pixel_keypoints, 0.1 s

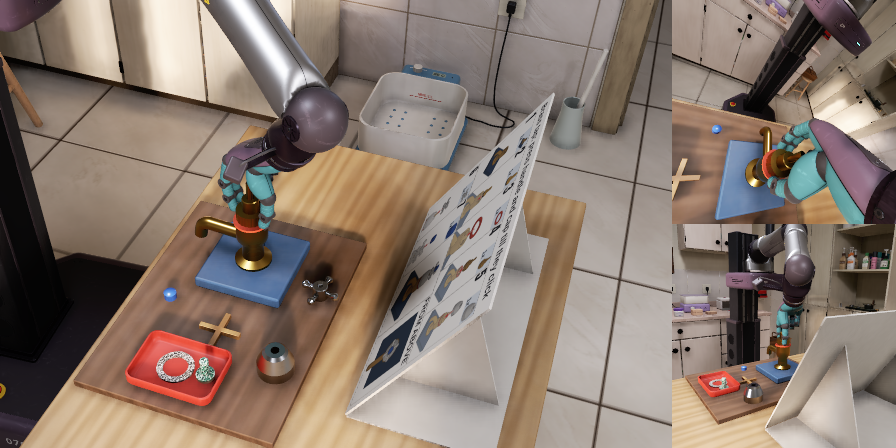R -118 -20 1223, -3 73 68, -69 -50 52, 41, tips 16 18 124, 24 73 126, 8 73 126, -10 43 56, -22 42 51. Camera 946, 2 -73 -68

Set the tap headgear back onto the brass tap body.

R411374500431497497398458503t499495500i500506500m500508499r500496505l500499503
